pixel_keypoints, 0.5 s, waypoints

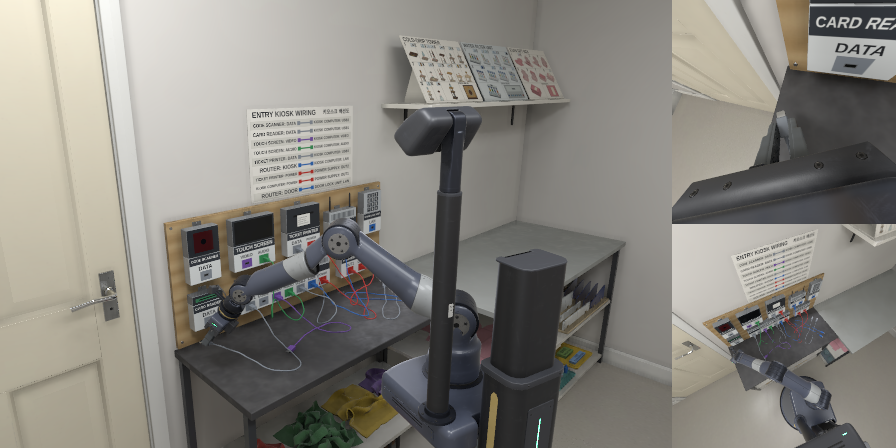R -392 354 1489, -56 74 38, 30 -25 92, 15. Base. Camera 820, 0 -96 -27

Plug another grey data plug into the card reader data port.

R396620514382652537387649525
